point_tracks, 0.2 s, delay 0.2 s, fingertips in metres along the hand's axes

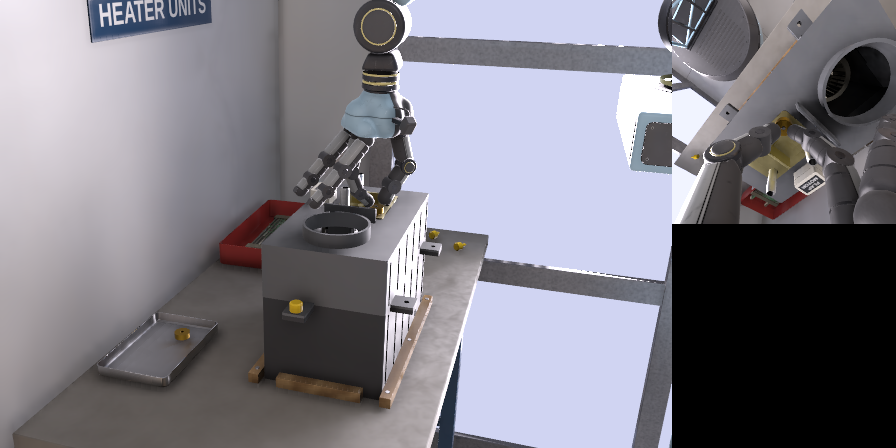R 68 -52 1195, -2 93 36, -92 12 -37, 8, tips 0 -17 176, 30 123 159, 0 14 179, -30 125 157. Base. Camera 651, 2 -94 -35
0: (378.1, 122.8, 1.152)
1: (382.6, 191.5, 1.200)
2: (367.9, 193.3, 1.190)
3 thumb: (0.000, -0.017, 0.176)
4 index: (0.030, 0.123, 0.159)
5 middle: (0.000, 0.014, 0.179)
6 ring: (-0.030, 0.125, 0.157)
base: (0.000, 0.000, 0.000)

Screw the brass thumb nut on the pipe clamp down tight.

0: (378.2, 121.7, 1.151)
1: (376.2, 189.0, 1.206)
2: (374.2, 194.0, 1.181)
4 index: (0.030, 0.126, 0.156)
5 middle: (0.000, 0.013, 0.178)
6 ring: (-0.030, 0.125, 0.156)
